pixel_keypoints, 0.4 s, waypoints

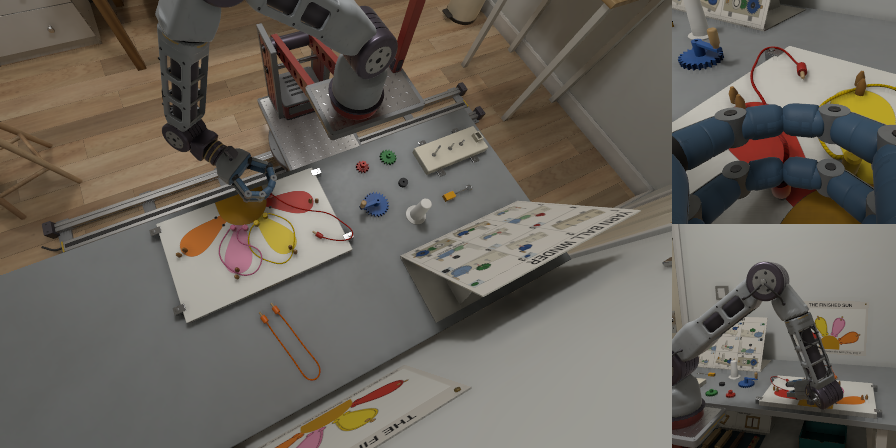R -168 -83 782, 80 57 20, -49 80 -34, 0, tips 18 -5 131, 18 5 132, -18 6 132, -18 -7 132. Base. Camera 790, 9 -34 -94

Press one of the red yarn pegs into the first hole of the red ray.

R396411504437449504433457504t500506496i500489494m500490494r500510494
